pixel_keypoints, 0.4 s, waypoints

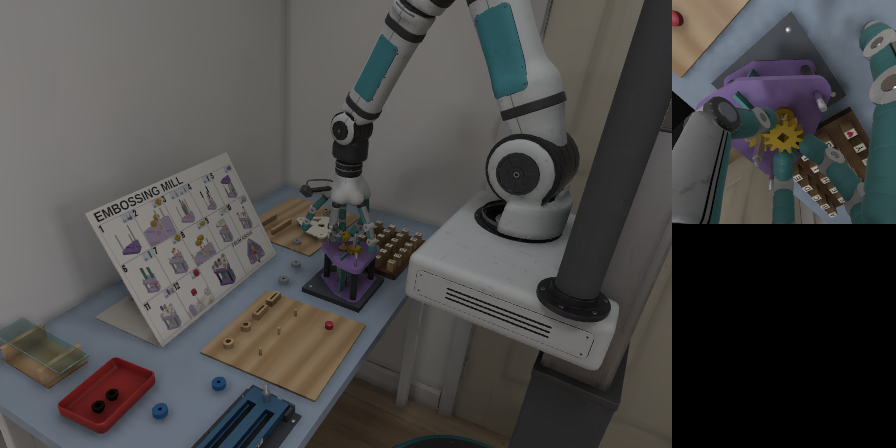R 19 20 1114, -6 88 46, 51 -37 78, 27, tips 0 -22 146, 89 -29 145, 13 17 146, -13 17 146, -88 -29 145. Base. Camera 686, 5 -88 -46

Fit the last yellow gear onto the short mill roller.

R510448505503521510510513500t500510495i500500500m497494497r502492496l500500500
